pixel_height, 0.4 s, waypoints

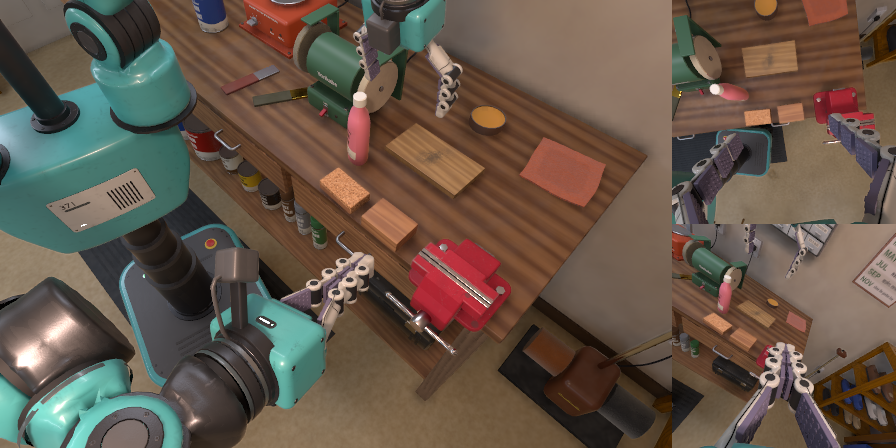R 15 380 189, 56 42 71, 83 -27 -50, 0. L 94 377 471, 17 97 18, 74 -1 -67, 112. Camera 730, -2 84 55, 100 2 0

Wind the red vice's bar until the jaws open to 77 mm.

R406251346547533490500 L410092354501508499500
